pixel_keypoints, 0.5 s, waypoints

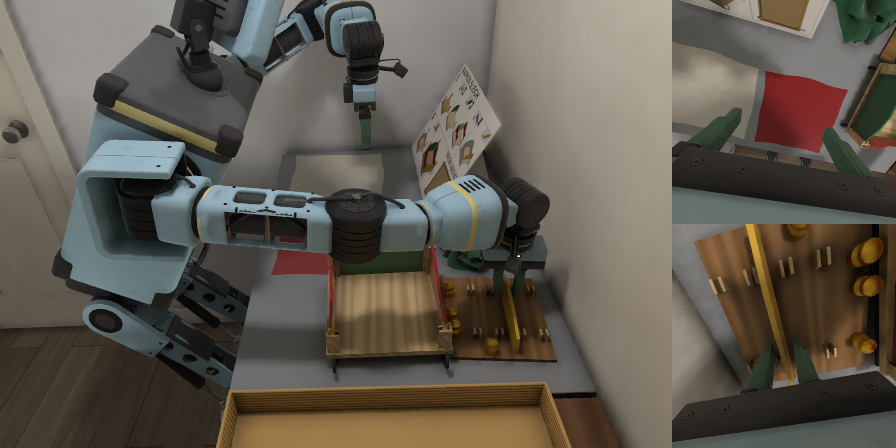R 338 131 1020, 6 81 58, -99 -1 12, 25. L 68 -214 1186, 7 81 58, -1 59 -81, 110. Base. Camera 1527, -7 -81 -58

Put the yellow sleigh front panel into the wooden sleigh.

R676528504677599504659598503 L526285500
